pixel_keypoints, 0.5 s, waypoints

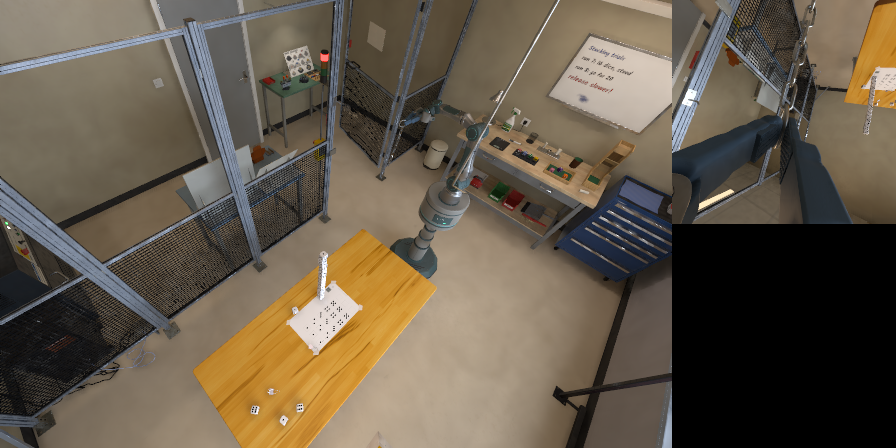R 519 -752 2081, -90 41 15, 26 78 -56, 5. Base. Camera 1926, 8 -61 -79

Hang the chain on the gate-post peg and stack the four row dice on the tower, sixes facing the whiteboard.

R584336499569347497569348501 B493477500
